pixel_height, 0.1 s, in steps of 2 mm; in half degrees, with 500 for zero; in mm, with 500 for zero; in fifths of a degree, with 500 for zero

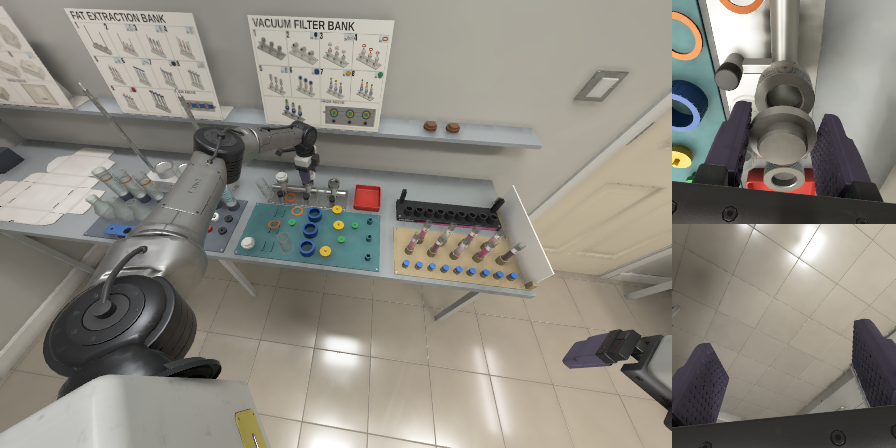R 329 315 -13, 0 100 0, 57 0 -82, 94. L -111 612 688, 0 100 0, 31 0 95, 47. Head 55 54. Camera 1514, 0 81 58, 100 0 0

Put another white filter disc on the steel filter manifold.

R631398600 L305174446500500500497
